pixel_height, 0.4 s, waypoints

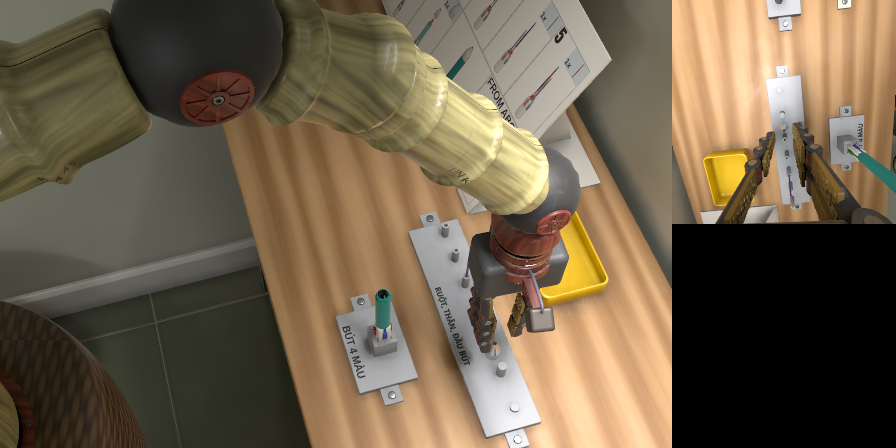R 158 1043 525, -1 100 0, -98 -2 -20, 28. Base. Camera 1127, -3 84 54, 100 3 0

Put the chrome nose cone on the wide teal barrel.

R493345031500498499500 B500500500
